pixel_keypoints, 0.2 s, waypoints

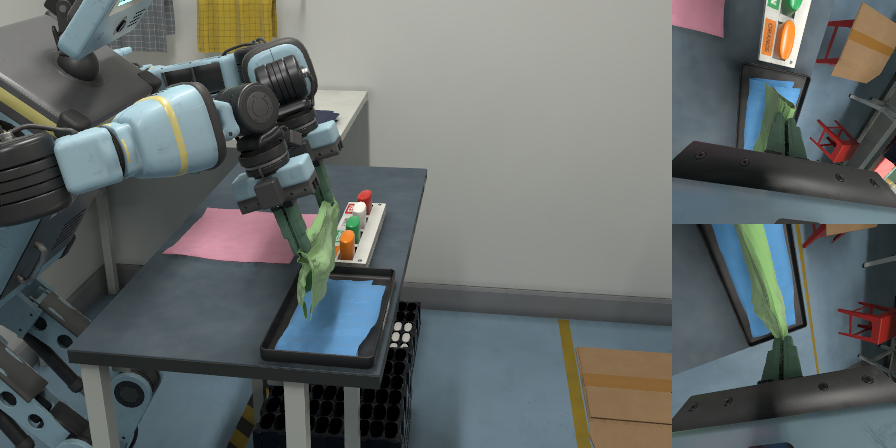R -52 29 1179, 35 89 30, 92 -26 -29, 2. L -18 -40 1362, 33 89 31, 93 -25 -28, 2. Base. Camera 642, -2 -93 -38

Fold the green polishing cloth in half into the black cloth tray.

R449420497477534495487529496 L477366497509462496499467496 B500500500
